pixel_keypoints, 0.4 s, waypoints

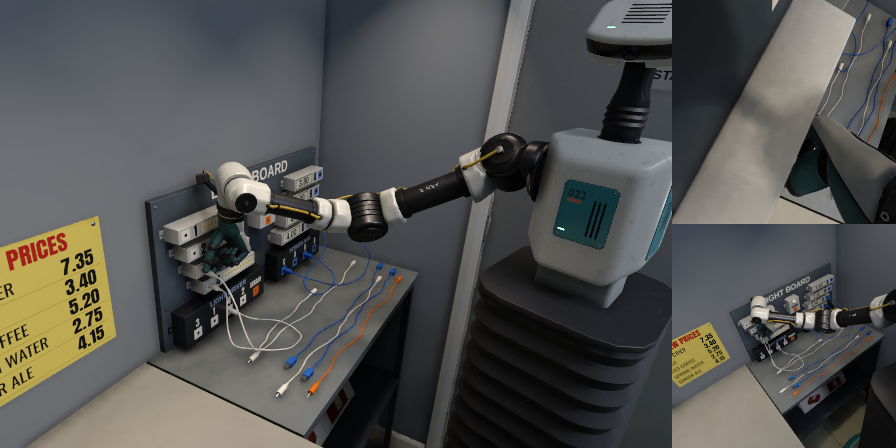R -291 103 1015, -51 86 -9, 35 30 89, 4, tips 13 34 124, 15 61 126, 7 45 63, -10 43 56, -22 42 51. Base. Camera 701, 6 -92 -38

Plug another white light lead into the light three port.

R417516481376568491384572498t500498500i500502500m500499506r500498505l501497504 B500500501
